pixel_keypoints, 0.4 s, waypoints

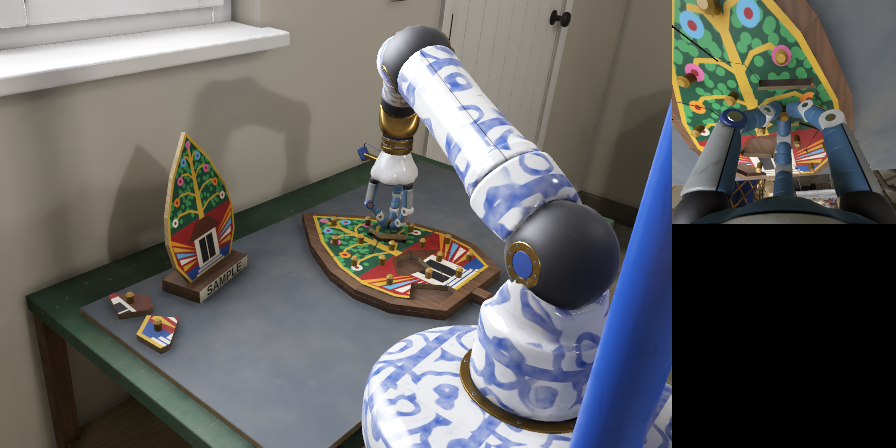R 107 -6 1314, -5 89 44, 98 -4 18, 7, tips 0 -11 146, 10 6 146, -10 6 147. Base. Camera 653, 6 -89 -45

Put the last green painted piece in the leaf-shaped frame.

R557410501547494501556493500t500508496i489494494m511494494 B500500500
